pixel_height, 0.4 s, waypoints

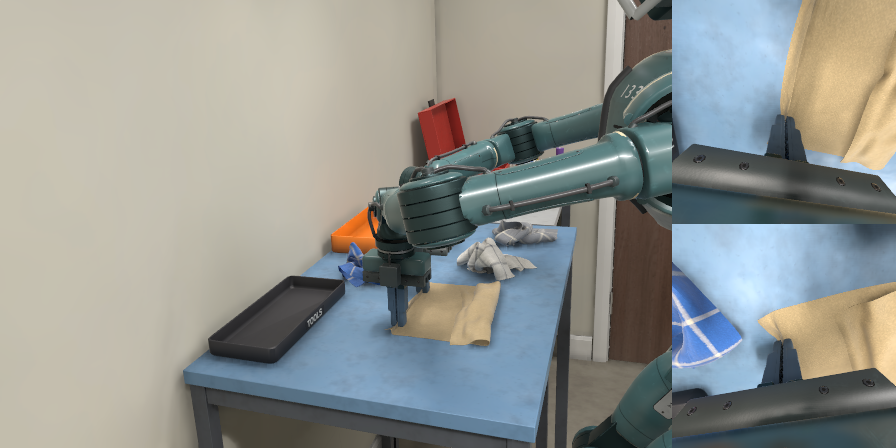R 139 486 1199, 0 100 -1, 92 0 -39, 2. L 77 486 1055, -1 100 0, 91 1 -41, 2. Base. Camera 499, -2 28 96, 100 7 0

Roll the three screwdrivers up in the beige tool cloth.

R423287009500500499498 L399319010500500500498 B500500500
